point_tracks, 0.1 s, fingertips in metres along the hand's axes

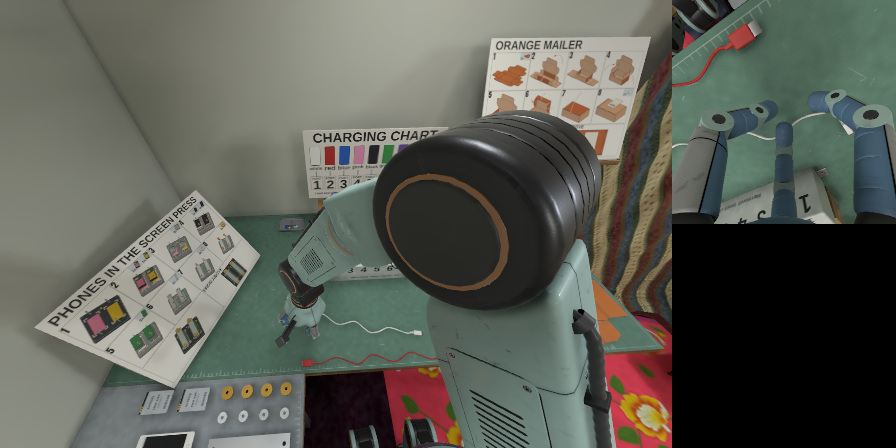R -80 264 629, -8 70 71, -56 -62 55, 27, tips 0 -15 147, 29 17 147, -13 8 147. Base. Camera 695, 0 -71 -71
0: (303.8, 302.0, 0.544)
1: (308.9, 331.1, 0.616)
2: (300.2, 315.9, 0.642)
3 thumb: (0.000, -0.015, 0.147)
4 index: (0.029, 0.017, 0.147)
5 middle: (-0.013, 0.008, 0.147)
base: (0.000, 0.000, 0.000)

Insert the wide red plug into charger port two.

0: (313.6, 319.9, 0.518)
1: (317.0, 348.2, 0.590)
2: (307.6, 331.6, 0.616)
5 middle: (-0.012, 0.008, 0.147)
